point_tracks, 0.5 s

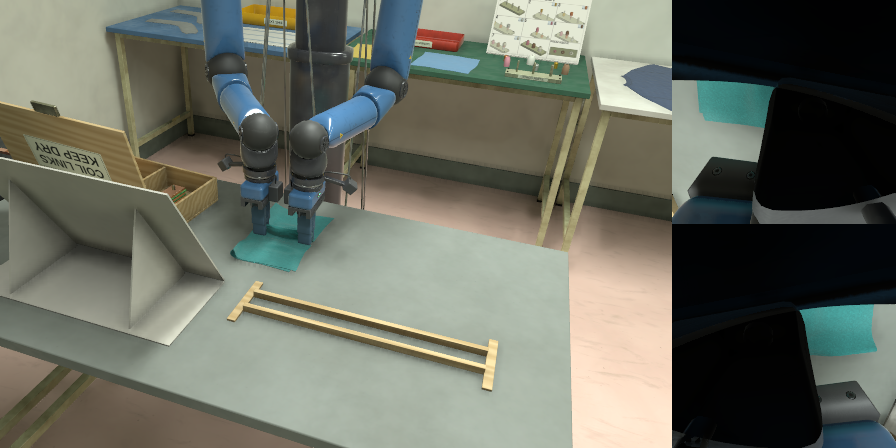R -164 7 1258, -4 86 52, -29 48 -83, 6. L -65 27 1233, -5 86 51, 29 -47 83, 6. Base. Camera 672, 5 -86 -51
0: (258.9, 177.3, 1.197)
1: (262.5, 223.5, 1.269)
2: (257.9, 229.2, 1.248)
10: (306.5, 185.9, 1.173)
11: (307.0, 232.8, 1.244)
12: (303.0, 238.7, 1.223)
base: (0.000, 0.000, 0.000)

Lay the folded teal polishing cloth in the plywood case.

0: (259.7, 170.0, 1.194)
1: (261.5, 218.6, 1.260)
2: (257.9, 222.7, 1.243)
10: (307.8, 178.6, 1.170)
11: (307.2, 227.9, 1.235)
12: (304.0, 232.2, 1.218)
